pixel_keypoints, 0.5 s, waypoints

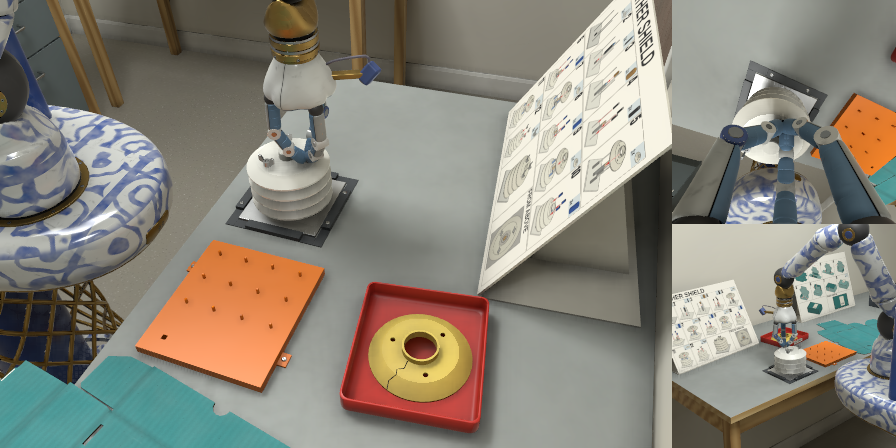R -40 -100 846, 6 72 69, -47 63 -62, 0, tips 0 -8 145, 6 1 145, -5 7 146. Base. Camera 614, -6 -72 -69

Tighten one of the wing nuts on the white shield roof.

R461275503477388497463392509i499500500m500499500 B500500500
